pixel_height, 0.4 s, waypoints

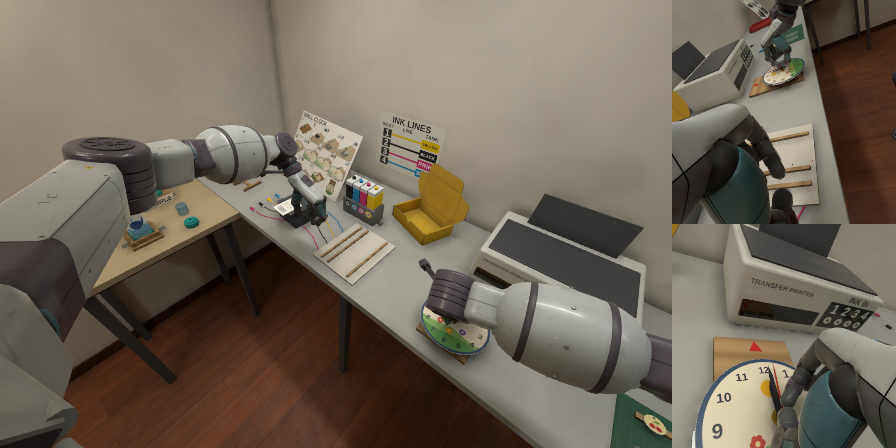R 328 667 377, -3 99 12, 97 0 22, 0, tips 24 46 132, 28 68 135, 9 55 79. L -88 586 680, -5 99 -12, -91 0 41, 4, tips 24 -40 133, 26 -76 136, 9 -54 93. Base. Camera 718, 0 66 75, 100 0 0

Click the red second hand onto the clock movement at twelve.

R457317056500500500500t501503500i501497499m500500500 L309221132500500500501t500502500i501501500m500500499 B500500500
